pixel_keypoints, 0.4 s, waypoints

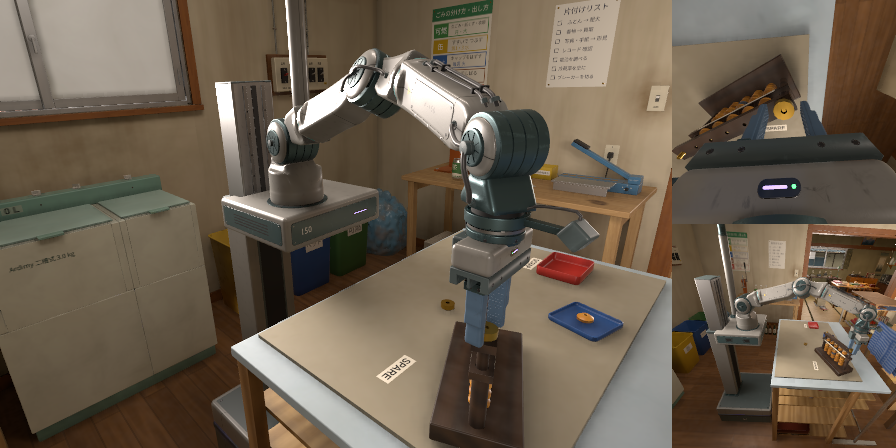R 187 126 505, 4 94 33, -71 26 -65, 46. Base. Camera 489, -4 -94 -33

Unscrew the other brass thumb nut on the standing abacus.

R656517501659635501635668501 B500500500
